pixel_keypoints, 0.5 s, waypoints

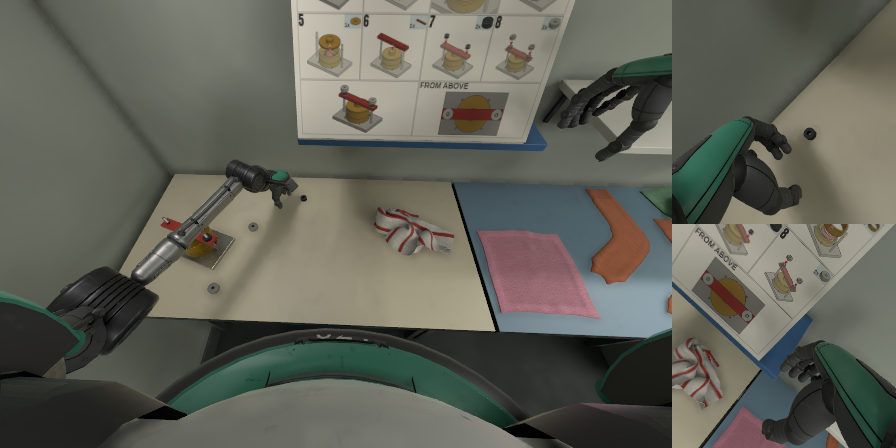R 394 -140 378, -1 55 83, -14 -83 54, 65, tips 15 7 124, 21 86 126, 4 86 125, -13 87 122, -28 89 109. L -166 -82 759, 0 56 83, -24 80 -54, 41, tips 14 -19 125, 24 -74 125, 6 -75 125, -10 -41 66, -21 -39 60. Base. Head 2 55. Camera 1431, 0 -55 -83

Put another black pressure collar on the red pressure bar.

R838233500768393500730343500t500500500i500500500m500500500r500501500l500500500 L461412570462464561469441563t500500500i500499500m500500500r500500499l500500500 B500500500
